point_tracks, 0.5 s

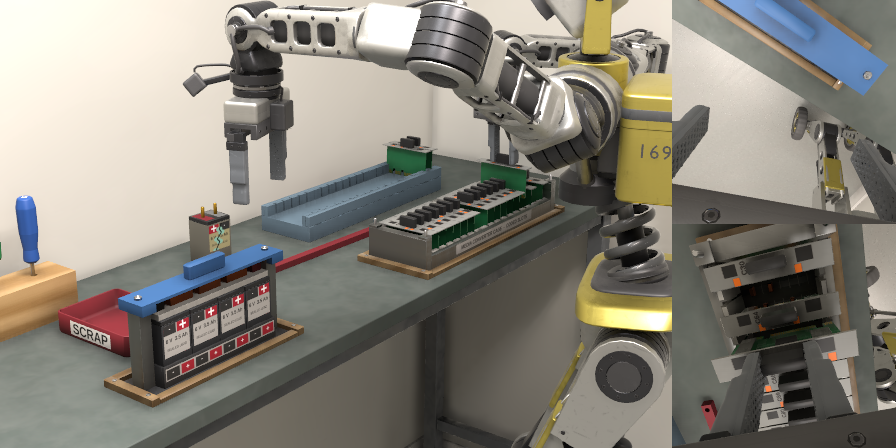R 323 -131 2149, 4 93 36, 78 20 -60, 31. L -102 -55 1501, 1 95 32, 35 -30 89, 110. Base. Camera 687, -1 -95 -32
0: (504.0, 94.1, 2.106)
1: (491.9, 152.9, 2.164)
2: (514.8, 157.1, 2.134)
10: (256.3, 93.4, 1.463)
11: (278.2, 169.1, 1.559)
12: (238.5, 195.1, 1.443)
base: (0.000, 0.000, 0.000)

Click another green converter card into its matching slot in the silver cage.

0: (503.2, 105.0, 2.113)
1: (493.0, 163.6, 2.169)
2: (511.5, 167.2, 2.144)
10: (256.2, 93.4, 1.463)
11: (278.1, 169.1, 1.559)
12: (238.5, 195.1, 1.443)
